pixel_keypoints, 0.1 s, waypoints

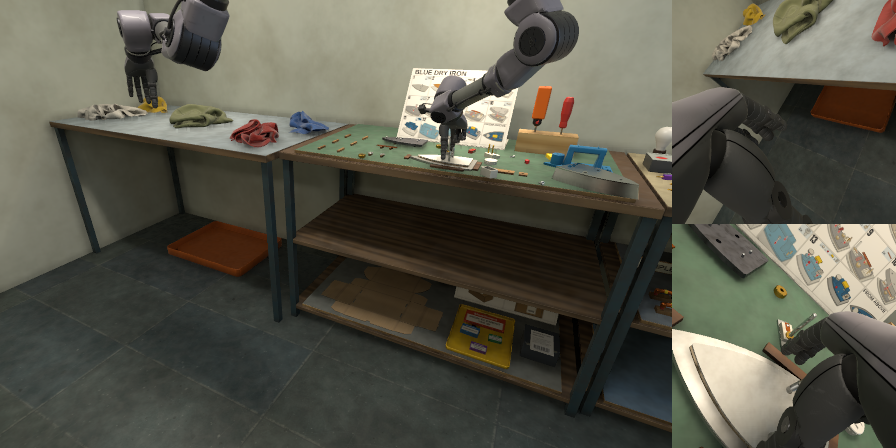R 362 -237 1222, 5 90 42, 41 -40 82, 96, tips 15 -13 123, 26 105 125, 5 106 125, -11 40 66, -27 38 59. L -552 -369 1126, -1 90 43, 47 38 -80, 96, tips 15 12 123, 26 -105 124, 5 -106 125, -16 -106 122, -40 -102 103. Base. Camera 1141, 1 -90 -43

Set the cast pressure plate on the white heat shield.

R611328493605390493612378494t500501500i500500500m500500500r500500500l500500500 L309252500 B500500500
